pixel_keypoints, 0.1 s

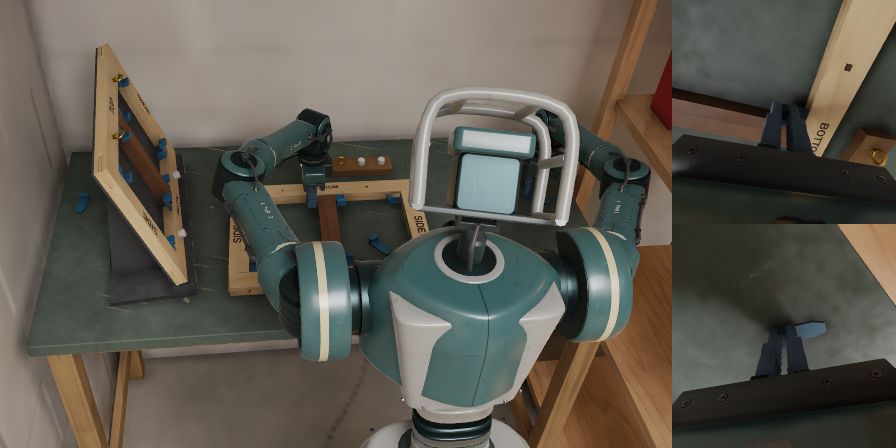R 472 -80 1799, -4 74 67, 87 35 -33, 8. L -57 -54 1717, -4 74 67, -12 -67 73, 8. Base. Camera 1149, 4 -74 -67

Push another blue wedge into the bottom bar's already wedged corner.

R704389500690446499698451500 L476402500474455503475471498 B500500500
